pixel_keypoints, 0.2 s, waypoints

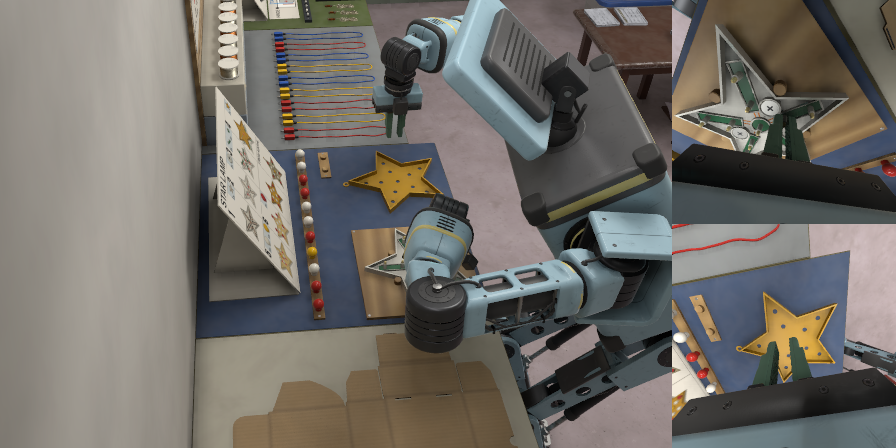R 143 -227 1903, -2 74 67, 98 -10 14, 16. L 180 104 1663, -16 59 80, -79 41 -46, 6. Base. Camera 1222, 1 -74 -67

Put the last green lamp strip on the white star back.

R560298500 L597524501579574502586568500 B500500500
